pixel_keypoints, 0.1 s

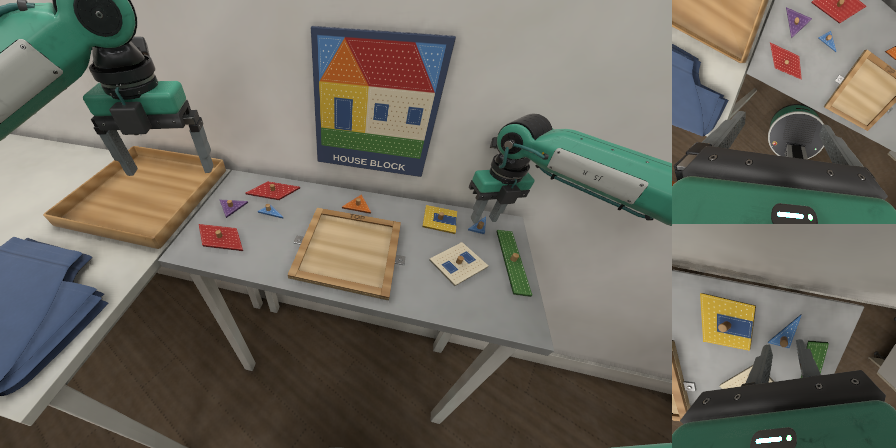R 352 -18 729, -1 70 71, 99 -7 8, 36. L -266 -94 489, 0 70 72, 100 -5 4, 110. Base. Camera 555, 0 -70 -72

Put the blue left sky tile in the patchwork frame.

R664436520634496517655494518 L297296500374408500291413500 B500500500
